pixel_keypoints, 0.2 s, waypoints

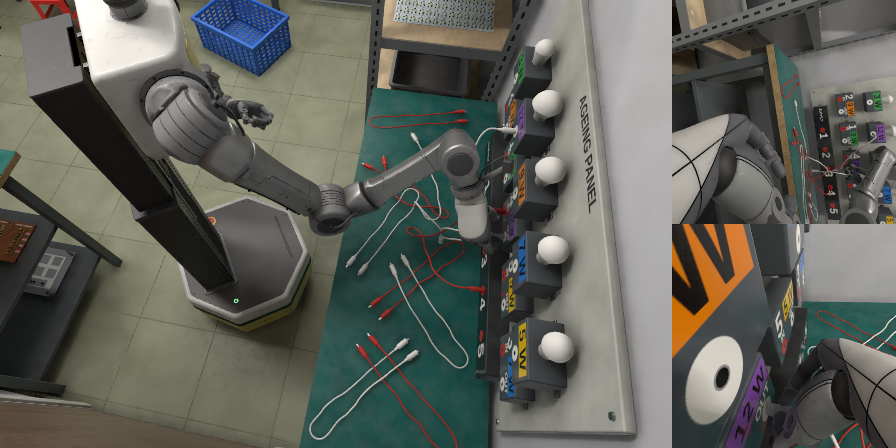R 367 28 946, 65 29 71, -22 96 -19, 0, tips 18 39 122, 19 60 123, 7 49 68, -12 46 61. L -231 -312 1267, 46 63 -63, -85 11 -52, 11, tips 16 -31 123, 18 -70 124, 7 -47 80, -11 -44 71. Base. Camera 1868, -2 -45 -90

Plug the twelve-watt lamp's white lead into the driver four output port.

R641495500663511499661524500t505534481i508468474m500500500r501501499 L412321500420347500429347500t500501500i500500500m500500500r500500500
